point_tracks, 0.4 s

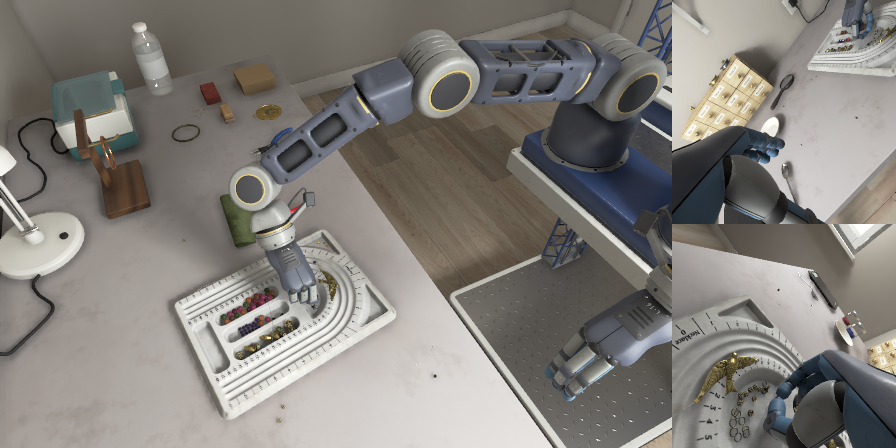R -56 126 821, 4 67 74, 49 63 -60, 0, tips 15 30 90, 16 46 91, 6 38 53, -8 35 48. L 298 158 551, 4 67 74, 91 -33 24, 81, tips 13 10 103, 18 -89 104, 3 -89 105, -11 -90 102. Camera 717, -4 -67 -74
0: (295.8, 252.0, 0.732)
1: (300.5, 290.7, 0.827)
2: (305.6, 299.0, 0.815)
3: (0.015, 0.030, 0.090)
4: (0.016, 0.046, 0.091)
5: (0.006, 0.038, 0.053)
6: (-0.008, 0.035, 0.048)
10: (631.0, 302.0, 0.462)
11: (620.2, 340.6, 0.563)
12: (553.6, 374.7, 0.539)
13: (0.013, 0.010, 0.103)
14: (0.018, -0.089, 0.104)
15: (0.003, -0.089, 0.105)
16: (-0.011, -0.090, 0.102)

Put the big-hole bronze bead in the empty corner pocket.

0: (310.0, 250.3, 0.726)
1: (313.7, 290.3, 0.820)
2: (318.5, 298.8, 0.807)
3: (0.016, 0.036, 0.088)
4: (0.017, 0.041, 0.088)
10: (630.8, 301.9, 0.462)
11: (620.0, 340.5, 0.564)
12: (553.5, 374.6, 0.539)
